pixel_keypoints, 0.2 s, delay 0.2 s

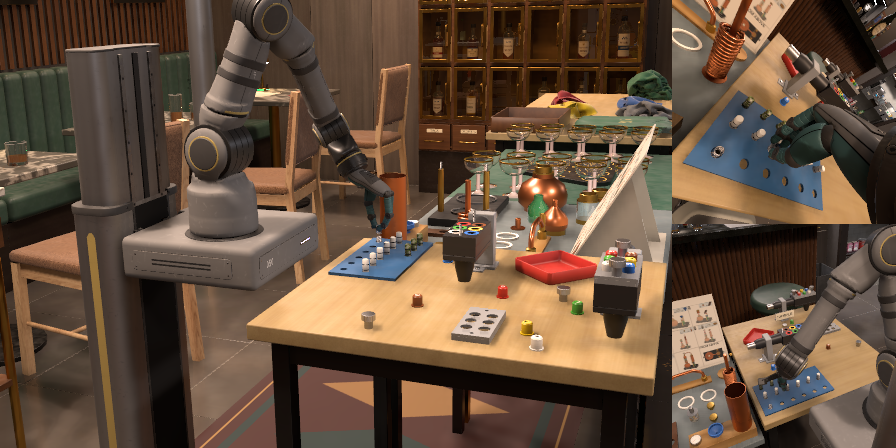R 87 -1 1703, 3 97 25, 79 13 -59, 5, tips 13 29 105, 21 46 106, 5 47 106. Base. Camera 488, -3 -97 -25

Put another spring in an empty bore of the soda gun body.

R572385429567477429575479431t500505499i499498499m500497499 B500500500
